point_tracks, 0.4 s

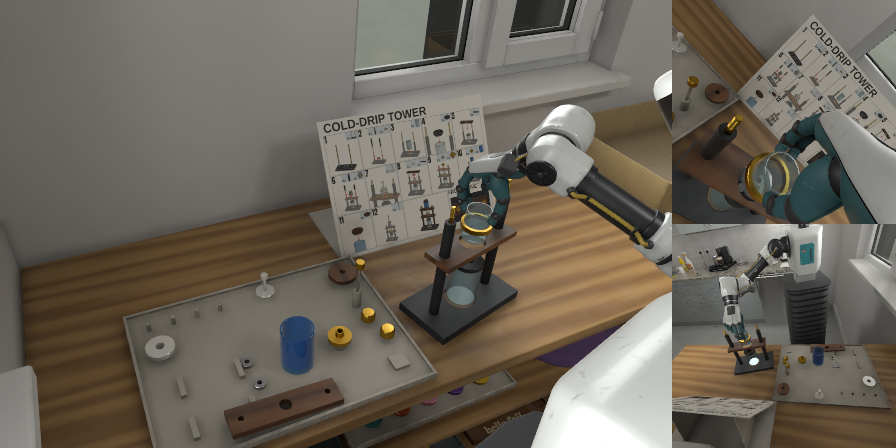R 258 -23 1042, -3 80 60, -62 -49 61, 42, tips 15 19 125, 24 75 125, 6 75 125, -10 43 55, -22 42 51. Base. Camera 825, 4 -80 -60
0: (492.3, 151.6, 0.970)
1: (492.7, 218.3, 1.023)
2: (466.0, 201.9, 1.061)
3: (0.015, 0.019, 0.125)
4: (0.024, 0.075, 0.125)
5: (0.006, 0.075, 0.125)
6: (-0.010, 0.043, 0.055)
7: (-0.022, 0.042, 0.051)
base: (0.000, 0.000, 0.000)

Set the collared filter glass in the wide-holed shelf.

0: (492.0, 152.6, 0.971)
1: (489.1, 217.2, 1.029)
2: (468.8, 204.7, 1.057)
3: (0.016, 0.030, 0.123)
4: (0.023, 0.069, 0.125)
5: (0.006, 0.070, 0.124)
6: (-0.010, 0.043, 0.056)
7: (-0.022, 0.042, 0.050)
